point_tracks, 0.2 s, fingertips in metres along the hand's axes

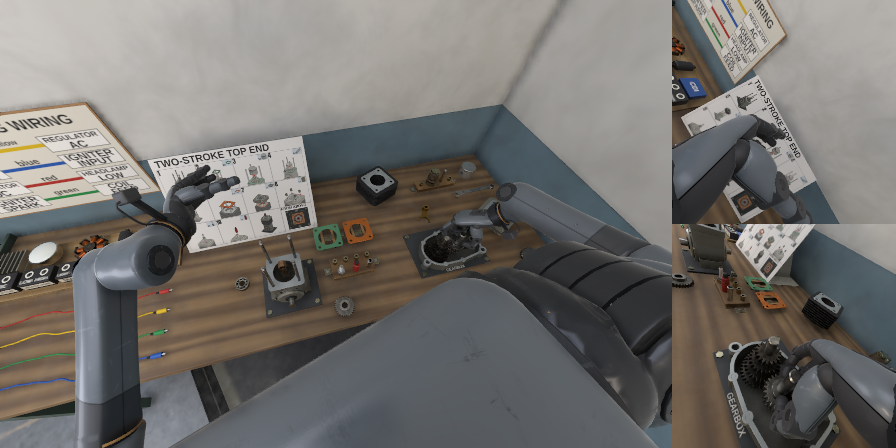R 369 55 777, -3 74 68, -75 -46 47, 13, tips 18 26 108, 26 65 109, 6 45 64, -14 43 56. L -240 -95 521, 63 -59 51, 74 24 -63, 96, tips 17 13 122, 29 -106 123, 6 -107 125, -18 -107 121. Base. Camera 739, 0 -55 -83
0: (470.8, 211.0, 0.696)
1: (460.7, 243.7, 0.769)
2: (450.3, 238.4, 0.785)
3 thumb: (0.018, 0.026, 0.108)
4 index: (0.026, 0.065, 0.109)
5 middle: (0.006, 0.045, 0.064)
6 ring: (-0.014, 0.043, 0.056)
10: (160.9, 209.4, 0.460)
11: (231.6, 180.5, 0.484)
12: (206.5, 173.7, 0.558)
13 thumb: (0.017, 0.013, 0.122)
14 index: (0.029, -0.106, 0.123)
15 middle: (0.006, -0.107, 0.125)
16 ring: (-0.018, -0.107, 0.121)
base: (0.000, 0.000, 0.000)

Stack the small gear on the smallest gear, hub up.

0: (470.2, 212.0, 0.699)
1: (458.2, 243.5, 0.776)
2: (451.8, 240.3, 0.785)
3 thumb: (0.021, 0.043, 0.100)
4 index: (0.025, 0.049, 0.101)
5 middle: (0.006, 0.044, 0.064)
6 ring: (-0.013, 0.043, 0.056)
10: (160.8, 209.5, 0.460)
11: (231.6, 180.6, 0.484)
12: (206.4, 173.7, 0.558)
